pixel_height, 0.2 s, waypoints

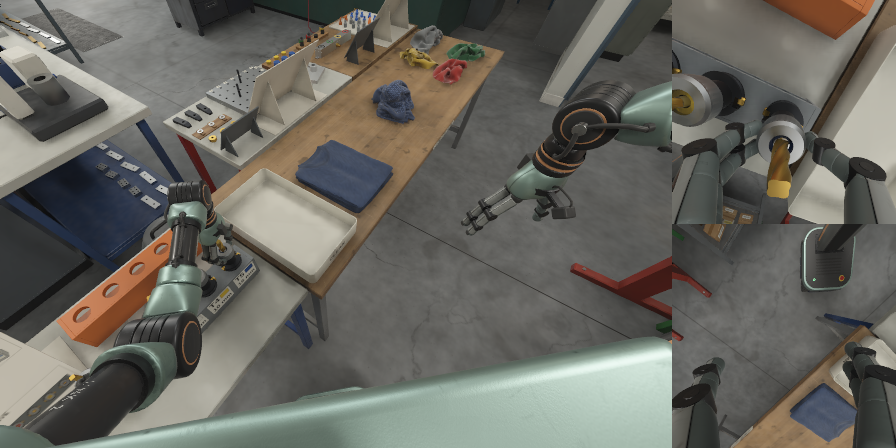R 337 456 326, 0 100 0, -99 0 -16, 126, tips 0 -75 146, 12 74 147, -12 74 147. L -324 709 401, -1 100 -1, 23 1 97, 42, tips 0 28 145, 12 -31 146, -12 -31 146. Base. Camera 875, 0 82 57, 100 0 0

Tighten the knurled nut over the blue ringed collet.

R504219419500500500500i500500500m500500500 L223249165500553499484t500468486i500529491m500528491 B500500500
